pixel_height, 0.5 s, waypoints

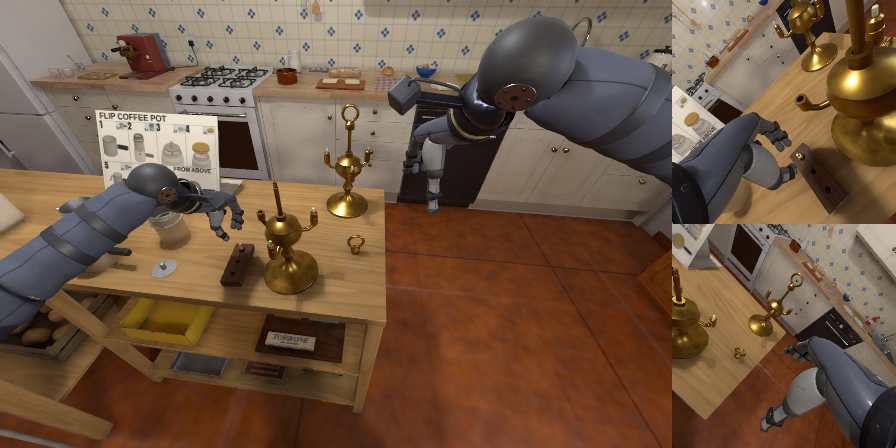R 144 248 373, 0 100 0, -10 0 99, 96, tips 15 -12 123, 21 106 124, 4 106 125, -13 107 122, -28 104 102. L -257 439 460, 1 100 0, -29 0 -96, 26, tips 15 -26 124, 23 -67 125, 7 -67 125, -10 -40 66, -21 -39 60. Base. Camera 561, 0 67 74, 100 0 0

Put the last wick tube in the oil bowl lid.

R420184313t500500500 L237239064501481501501t500500500i500500500m500500500r500500500l500500500 B500500500
